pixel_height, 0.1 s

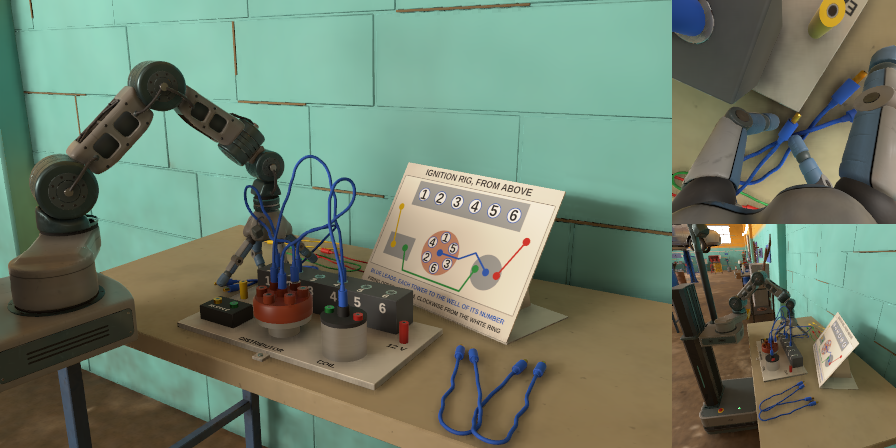R -164 520 1429, 0 100 0, -62 0 79, 24, tips 0 -22 157, 124 0 138, 0 21 157, -124 0 138. Base. Camera 529, -1 27 96, 100 2 0

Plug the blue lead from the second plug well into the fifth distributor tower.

R269275008500499500502t500499500m500502501r500500500 B500500500
